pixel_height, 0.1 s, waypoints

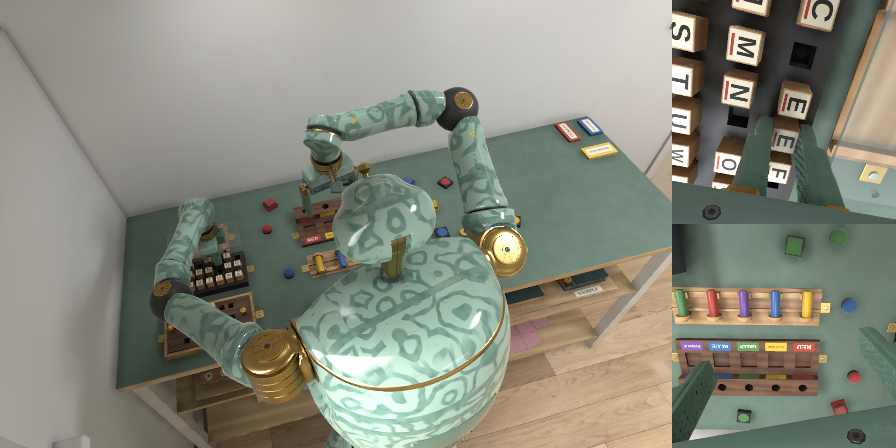R -64 820 742, 0 100 0, -89 0 -46, 110. L -424 1094 784, -1 100 0, -23 0 97, 18. Base. Camera 1140, -5 77 63, 100 6 0

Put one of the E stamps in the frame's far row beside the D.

R330201320 L213251075500500499493 B500500500
